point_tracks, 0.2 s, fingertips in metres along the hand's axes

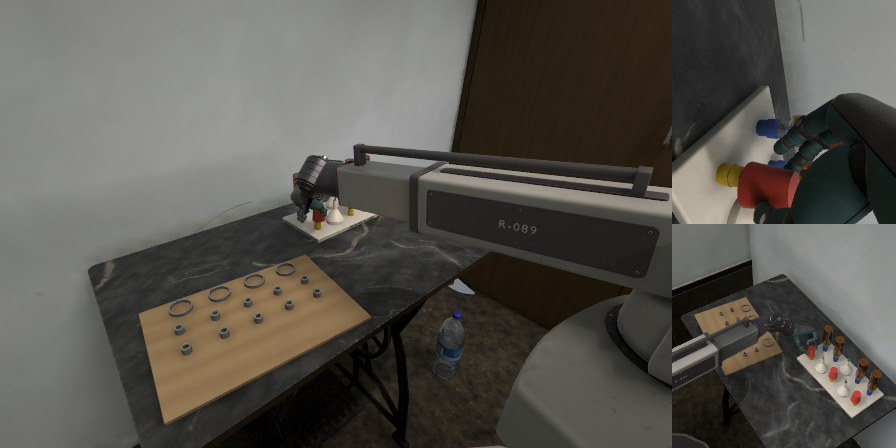R -56 -38 948, 41 43 80, -77 -30 56, 37, tips 15 21 122, 24 82 123, 6 66 123, -9 31 78, -18 32 70. Base. Camera 499, 1 -88 -48
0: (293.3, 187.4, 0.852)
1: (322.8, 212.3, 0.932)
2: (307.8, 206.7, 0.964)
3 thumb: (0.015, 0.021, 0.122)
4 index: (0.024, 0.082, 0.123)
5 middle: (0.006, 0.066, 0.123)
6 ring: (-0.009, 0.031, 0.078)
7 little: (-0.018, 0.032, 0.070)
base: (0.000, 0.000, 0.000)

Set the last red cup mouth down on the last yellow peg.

0: (293.3, 187.4, 0.852)
1: (320.7, 211.5, 0.936)
2: (309.8, 207.4, 0.959)
3 thumb: (0.015, 0.026, 0.121)
4 index: (0.024, 0.081, 0.123)
5 middle: (0.006, 0.061, 0.122)
6 ring: (-0.008, 0.031, 0.075)
7 little: (-0.017, 0.032, 0.067)
